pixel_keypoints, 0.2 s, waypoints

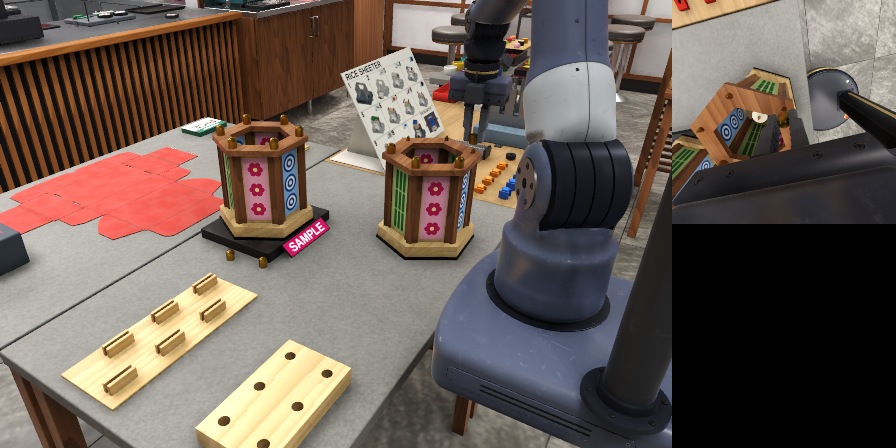R 283 -181 1096, 2 87 48, 88 22 -42, 17. Base. Camera 628, -1 -87 -49

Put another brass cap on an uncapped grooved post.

R644284502631370499641372506 B500500500
